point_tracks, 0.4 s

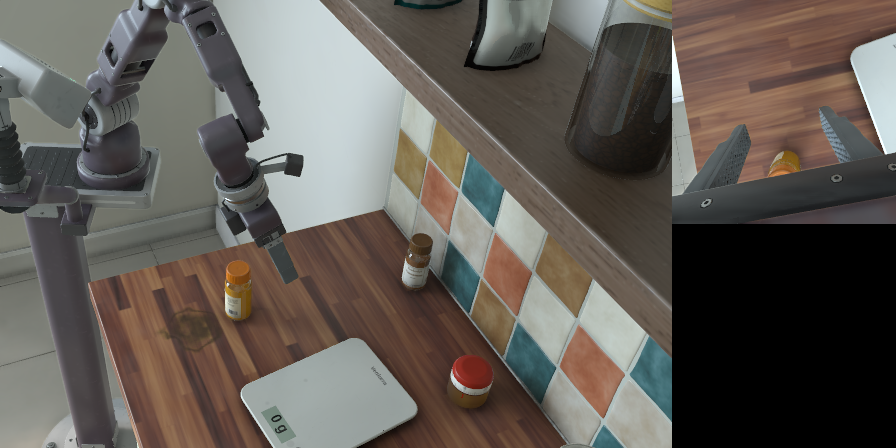R -91 51 1209, 24 63 74, 44 61 -66, 76. Camera 952, 8 -76 -65
0: (252.3, 206.0, 1.120)
1: (265.3, 236.7, 1.241)
2: (289.2, 275.5, 1.177)

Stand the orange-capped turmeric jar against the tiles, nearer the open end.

0: (197.3, 206.3, 1.091)
1: (215.3, 237.6, 1.211)
2: (237.2, 277.7, 1.148)
